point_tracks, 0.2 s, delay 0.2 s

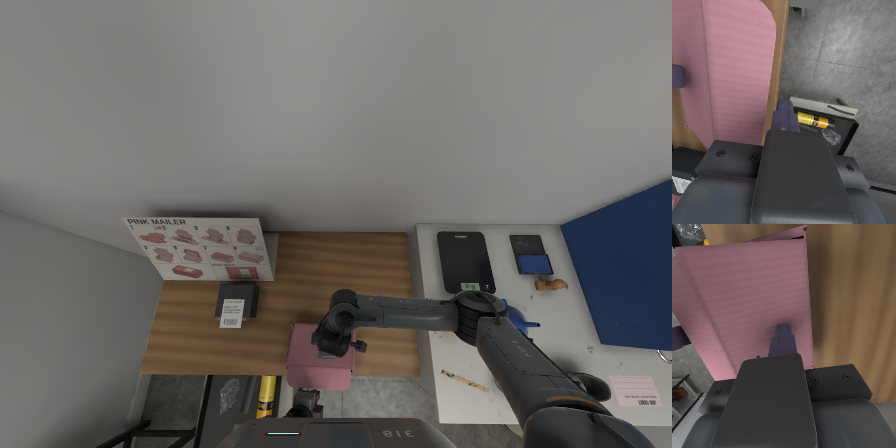R -37 361 760, -16 43 89, 4 -90 44, 0. L -63 502 711, 18 21 96, -5 98 -21, 0. Base. Head 0 69. Camera 1748, 0 -36 -93
0: (328.2, 337.6, 0.653)
1: (323.0, 341.7, 0.755)
2: (323.4, 334.7, 0.764)
10: (300.4, 417.1, 0.596)
11: (313.3, 398.3, 0.709)
12: (313.8, 390.7, 0.713)
base: (0.000, 0.000, 0.000)
head: (-0.001, 1.200)

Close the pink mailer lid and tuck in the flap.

0: (328.3, 338.1, 0.654)
1: (323.0, 342.1, 0.756)
2: (323.4, 335.0, 0.765)
10: (300.9, 406.7, 0.614)
11: (313.5, 389.7, 0.727)
12: (314.0, 382.3, 0.731)
head: (0.000, 1.200)
